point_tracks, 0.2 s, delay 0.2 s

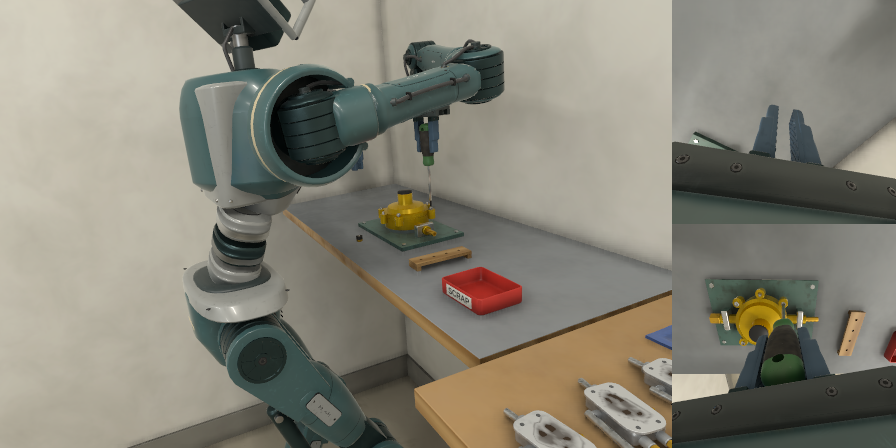R 220 -185 1105, 11 96 27, 57 16 -81, 31. L 67 -184 1455, 12 95 29, 72 -28 63, 15. Base. Camera 380, -11 -95 -29
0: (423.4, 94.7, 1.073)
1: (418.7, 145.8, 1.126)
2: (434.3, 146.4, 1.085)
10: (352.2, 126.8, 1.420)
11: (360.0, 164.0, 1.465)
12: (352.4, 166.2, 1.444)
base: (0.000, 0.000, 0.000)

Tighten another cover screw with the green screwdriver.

0: (423.2, 97.9, 1.076)
1: (422.5, 149.3, 1.113)
2: (430.3, 149.0, 1.102)
10: (352.2, 126.8, 1.420)
11: (360.0, 164.0, 1.466)
12: (352.4, 166.2, 1.444)
